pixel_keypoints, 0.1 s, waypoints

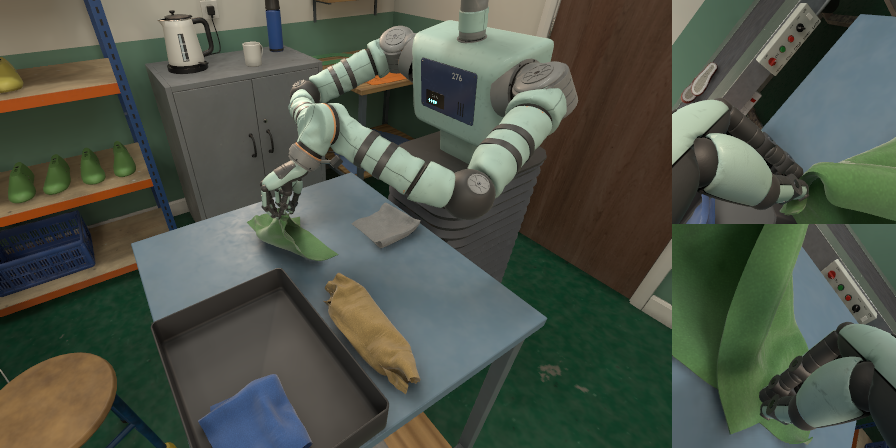R -113 -38 939, 0 80 60, -77 38 -52, 0, tips 12 35 105, 18 41 105, 3 41 105. L -119 -26 768, -6 81 58, 89 -23 41, 0, tips 10 -32 105, 14 -45 106, 3 -42 105. Base. Camera 576, -1 -80 -60

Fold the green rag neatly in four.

R456419507462480507454486502t501503499i499500500m500500500 L438400501446478501437481501t504480492i502514494m501505497 B500499500
